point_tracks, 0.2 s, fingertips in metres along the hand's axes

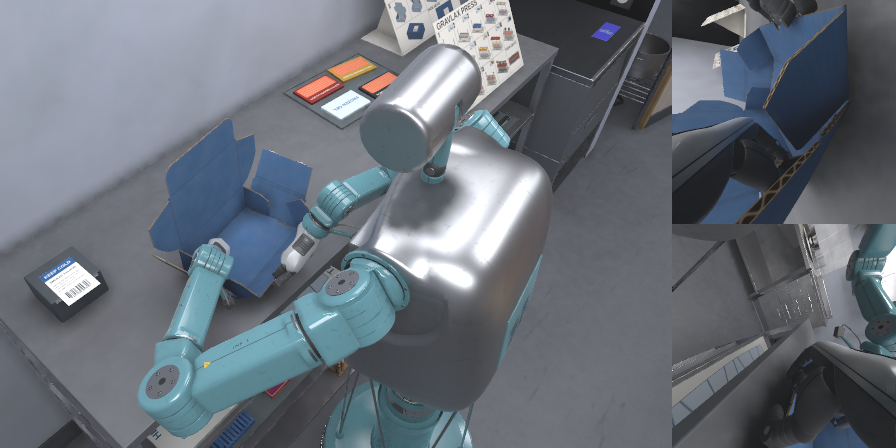R -118 113 1279, -40 46 79, -51 61 -61, 28, tips 16 17 107, 16 76 108, 6 43 74. L -312 95 1263, -64 35 68, -39 62 -68, 0, tips 12 -39 124, 21 -51 126, 4 -51 123. Base. Camera 1040, 2 -68 -73
0: (302.3, 250.3, 1.184)
1: (289.6, 265.2, 1.293)
2: (277.8, 278.9, 1.264)
3 thumb: (0.016, 0.017, 0.107)
4 index: (0.016, 0.076, 0.108)
5 middle: (0.006, 0.043, 0.074)
10: (224.7, 247.8, 1.181)
11: (195.6, 267.5, 1.257)
12: (200.6, 261.6, 1.270)
13 thumb: (0.012, -0.039, 0.124)
14 index: (0.021, -0.051, 0.126)
15 middle: (0.004, -0.051, 0.123)
base: (0.000, 0.000, 0.000)

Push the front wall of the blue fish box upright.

0: (295.0, 241.8, 1.177)
1: (282.9, 257.4, 1.287)
2: (270.9, 271.0, 1.258)
3 thumb: (0.016, 0.018, 0.107)
10: (223.8, 251.3, 1.190)
11: (195.4, 271.9, 1.264)
12: (200.3, 266.2, 1.278)
13 thumb: (0.017, -0.068, 0.110)
14 index: (0.019, -0.031, 0.116)
15 middle: (0.005, -0.045, 0.120)
